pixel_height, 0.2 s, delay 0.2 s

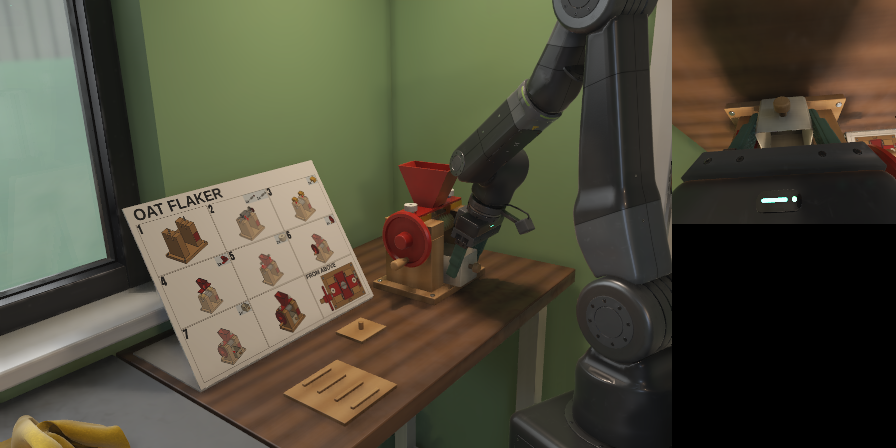R 234 451 1133, -26 94 22, -66 0 -75, 68. Base. Camera 503, -1 30 95, 100 5 0

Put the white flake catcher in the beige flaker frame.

R460265049500500500514 B500500500
